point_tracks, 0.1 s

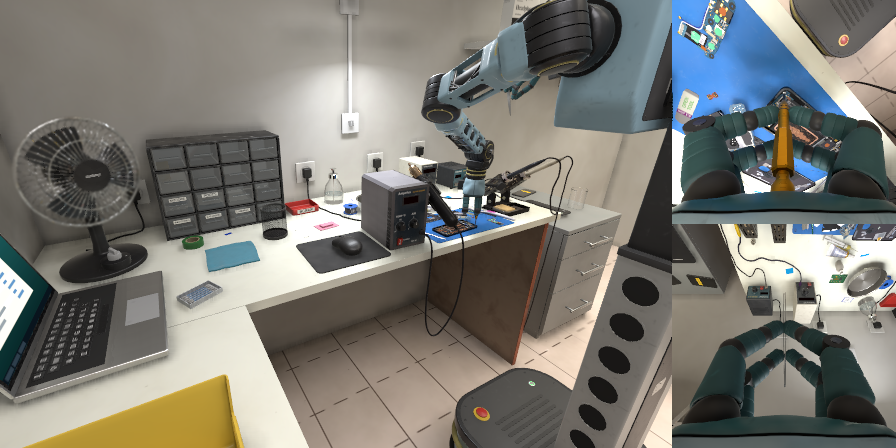R 584 -436 1130, -25 57 79, -89 19 -42, 0, tips 19 -7 130, 19 6 130, -19 9 130, -19 -7 131. L 447 -25 1141, 2 92 38, -35 37 -86, 4, tips 19 10 109, 19 -10 109, -19 -5 107, -19 6 107. Base. Camera 1214, -2 -92 -39
0: (537.7, 56.7, 1.035)
1: (513.7, 91.0, 1.134)
2: (509.7, 91.2, 1.126)
3: (0.019, -0.007, 0.130)
4: (0.019, 0.006, 0.130)
5: (-0.019, 0.009, 0.130)
6: (-0.019, -0.007, 0.131)
10: (473.7, 180.7, 1.095)
11: (468.8, 216.9, 1.130)
12: (468.9, 214.4, 1.151)
13: (0.019, 0.010, 0.109)
14: (0.019, -0.010, 0.109)
15: (-0.019, -0.005, 0.107)
16: (-0.019, 0.006, 0.107)
base: (0.000, 0.000, 0.000)

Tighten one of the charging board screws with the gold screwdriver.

0: (537.7, 56.7, 1.036)
1: (513.7, 91.0, 1.134)
2: (509.7, 91.2, 1.126)
3: (0.019, -0.005, 0.129)
4: (0.019, 0.003, 0.129)
5: (-0.019, 0.004, 0.129)
6: (-0.019, -0.003, 0.129)
10: (473.5, 181.3, 1.095)
11: (468.7, 217.4, 1.130)
12: (468.7, 214.9, 1.151)
13: (0.019, 0.011, 0.109)
14: (0.019, -0.012, 0.109)
15: (-0.019, -0.009, 0.107)
16: (-0.019, 0.009, 0.107)
